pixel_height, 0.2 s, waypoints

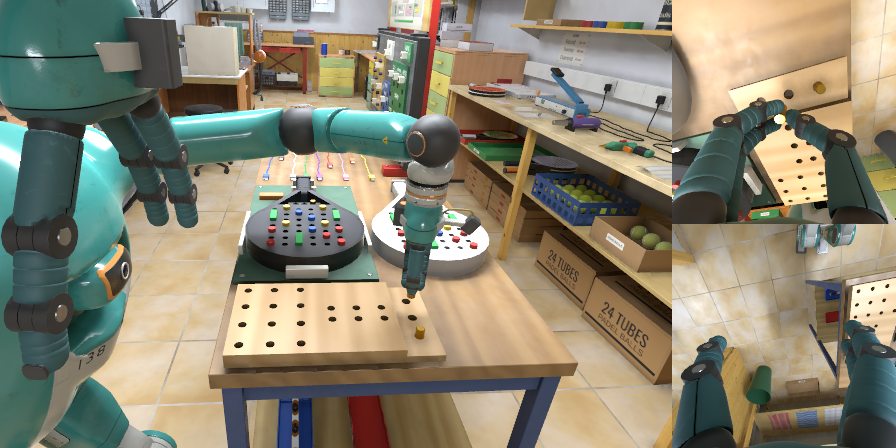R -123 136 220, 0 100 0, 4 0 100, 126, tips 0 -75 146, 12 74 147, -12 74 147. L 140 381 567, 0 100 0, -24 0 -97, 1, tips 0 9 145, 12 -8 146, -12 -10 147. Base. Camera 445, 2 44 90, 100 -4 0

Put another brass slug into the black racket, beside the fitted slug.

R124256309 L402265082500494501499t500488494i500508497m500512495 B500500500
